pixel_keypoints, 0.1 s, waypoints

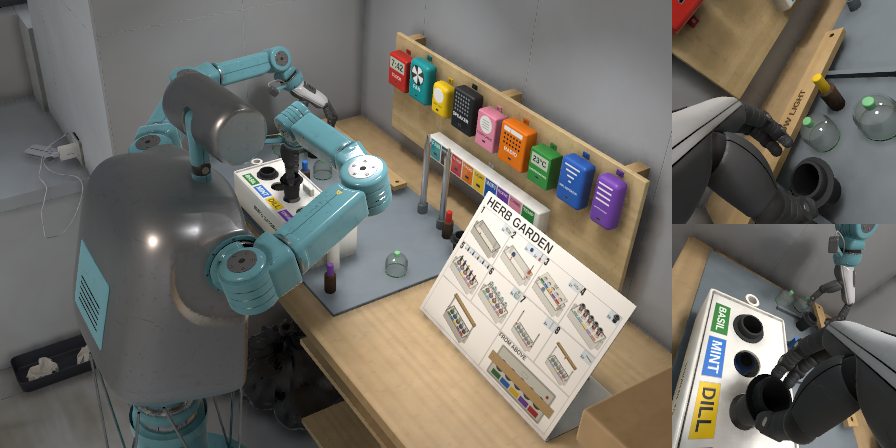R -106 -118 1999, -1 82 57, 0 -57 82, 36, tips 15 20 124, 24 70 125, 6 73 125. L -60 -263 2320, -1 83 56, -100 -1 0, 58, tips 15 -10 124, 24 -83 125, 7 -84 125. Base. Camera 1193, 1 -82 -57

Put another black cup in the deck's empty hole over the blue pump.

R454359500454432503455418497t501510498i500496499m500493498 L478301501466359501491360501t500494500i500505500m500505500 B500500500
